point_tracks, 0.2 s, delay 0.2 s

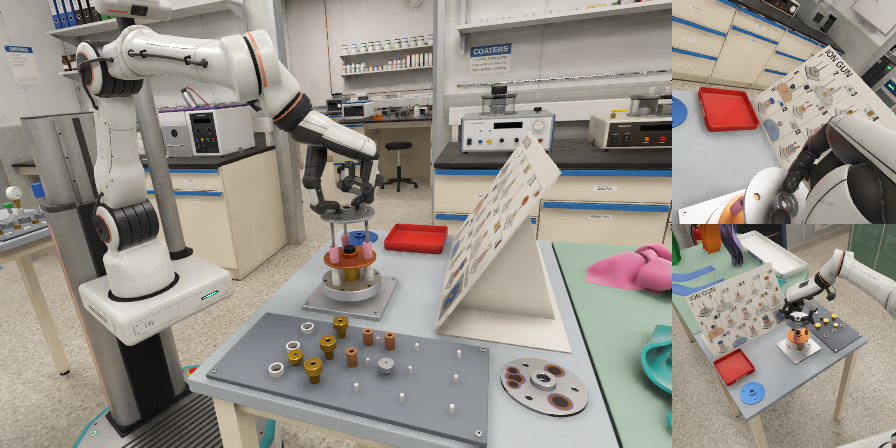R 20 -20 698, 10 93 36, 93 -21 30, 9, tips 25 45 154, 25 89 156, 9 64 89, -15 61 79, -31 60 72. Base. Camera 373, -7 -94 -33
0: (339.8, 145.8, 0.655)
1: (338.3, 213.5, 0.694)
2: (353.2, 210.2, 0.703)
3: (0.025, 0.045, 0.154)
4: (0.025, 0.089, 0.156)
5: (0.009, 0.064, 0.089)
6: (-0.015, 0.061, 0.079)
7: (-0.031, 0.060, 0.072)
base: (0.000, 0.000, 0.000)

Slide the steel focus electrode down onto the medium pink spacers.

0: (339.9, 147.7, 0.656)
1: (340.4, 214.6, 0.696)
2: (350.6, 212.4, 0.702)
3: (0.026, 0.063, 0.146)
4: (0.028, 0.071, 0.147)
6: (-0.015, 0.062, 0.079)
